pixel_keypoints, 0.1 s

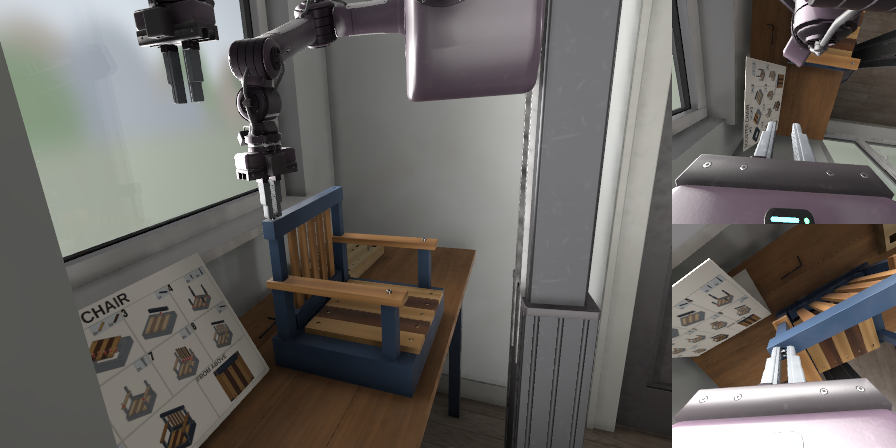R -127 -26 793, 8 96 28, 75 -24 62, 8. L -228 -199 608, 7 95 29, 93 4 -36, 22. Base. Camera 546, -7 -96 -29

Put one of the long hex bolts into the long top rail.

R429391500431481508441479492 L337178501 B500500500
